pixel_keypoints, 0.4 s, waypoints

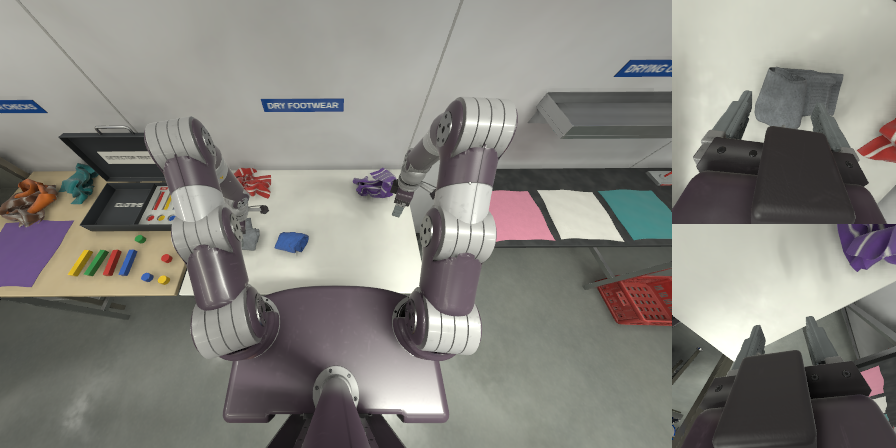R 227 -65 812, 0 49 87, 35 -82 46, 60. L -364 34 846, -28 53 80, -19 -85 49, 86. Base. Head 0 60. Camera 1685, 0 -50 -87

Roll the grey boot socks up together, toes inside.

R570440500 L402492497405496498405534510
